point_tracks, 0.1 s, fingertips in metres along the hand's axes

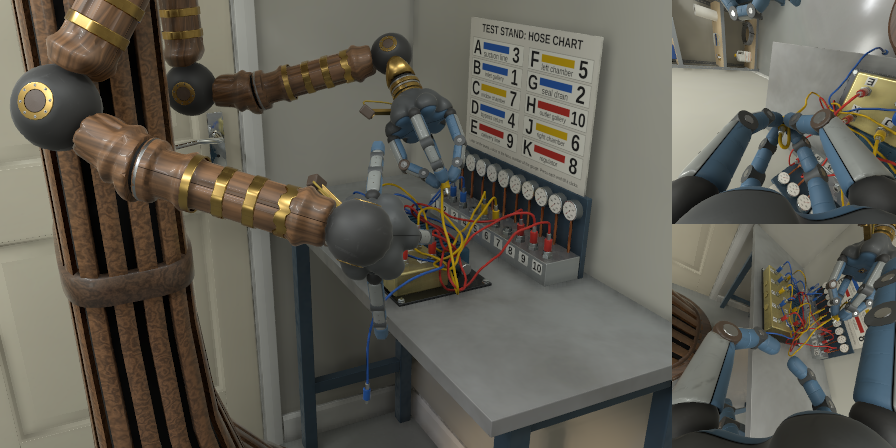R 71 24 1117, 16 5 99, 99 -2 -15, 22, tips 0 -21 163, 144 0 159, 0 21 163, -146 0 158. L 192 -86 1268, 29 88 -38, -90 39 21, 8, tips 0 13 178, 14 -1 179, -2 -15 179, -14 3 179. Camera 1485, -3 -93 -38
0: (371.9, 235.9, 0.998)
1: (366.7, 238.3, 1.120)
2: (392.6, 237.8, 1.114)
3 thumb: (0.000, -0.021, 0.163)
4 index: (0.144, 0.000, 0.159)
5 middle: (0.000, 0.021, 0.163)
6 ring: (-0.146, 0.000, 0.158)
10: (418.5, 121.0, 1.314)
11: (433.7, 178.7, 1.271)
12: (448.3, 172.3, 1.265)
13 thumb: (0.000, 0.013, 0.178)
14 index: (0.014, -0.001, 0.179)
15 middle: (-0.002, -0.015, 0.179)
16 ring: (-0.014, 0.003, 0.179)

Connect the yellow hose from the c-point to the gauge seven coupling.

0: (350.3, 264.5, 1.011)
1: (352.8, 255.6, 1.132)
2: (378.3, 256.1, 1.123)
4 index: (0.146, 0.000, 0.157)
5 middle: (0.000, 0.020, 0.163)
10: (421.7, 117.8, 1.313)
11: (441.8, 175.4, 1.278)
12: (452.0, 171.1, 1.276)
13 thumb: (0.000, -0.015, 0.158)
14 index: (-0.028, 0.000, 0.146)
15 middle: (0.000, 0.027, 0.145)
16 ring: (0.028, 0.000, 0.145)
